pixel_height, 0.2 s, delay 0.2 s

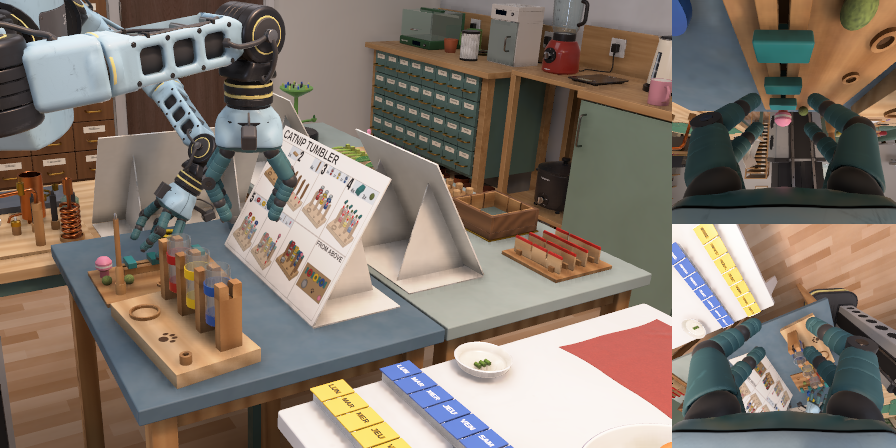R -100 330 909, 0 100 1, -99 0 -12, 45, tips 18 -31 131, 19 30 131, -19 31 131, -19 -30 131. L -359 596 1397, -53 79 -31, 50 0 -87, 48, tips 19 32 131, 19 -32 131, -19 -32 131, -19 32 131. Base. Camera 661, 1 36 93, 100 -4 0

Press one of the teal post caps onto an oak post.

R249205331500500500501t500499501i500500500m500500500r500500500 L146250049500500500469t500488499i500515497m500515497r500484497 B500500500
